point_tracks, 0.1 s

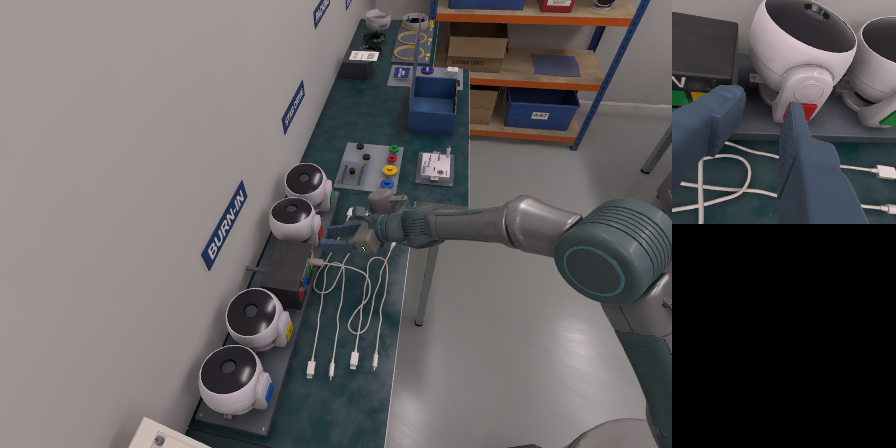R -8 23 1003, -76 8 64, 43 -67 60, 32. Base. Camera 866, -6 -66 -75
0: (371.0, 228.7, 0.926)
1: (327.0, 239.5, 0.987)
2: (336.1, 225.3, 1.019)
base: (0.000, 0.000, 0.000)

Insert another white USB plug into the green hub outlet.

0: (369.5, 219.9, 0.933)
1: (330.5, 227.9, 1.013)
2: (343.9, 215.0, 1.041)
